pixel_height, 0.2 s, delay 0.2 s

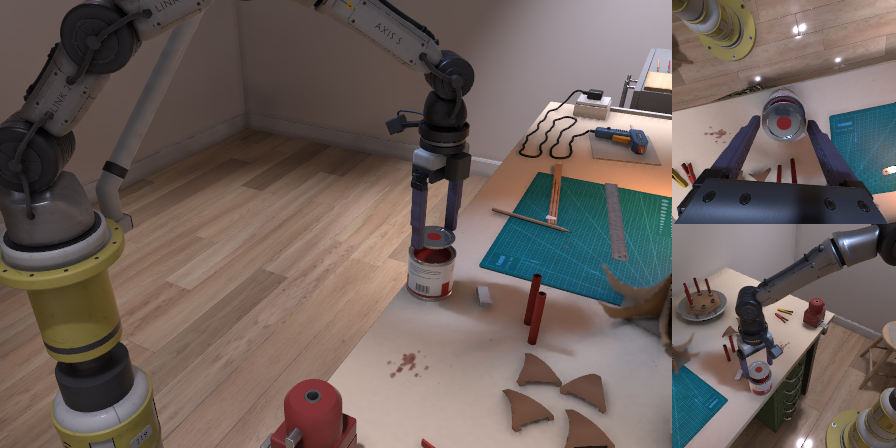R 148 435 750, 0 100 0, 74 0 67, 69. Camera 542, 0 49 87, 100 1 0

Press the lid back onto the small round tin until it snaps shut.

R432242086500500500491
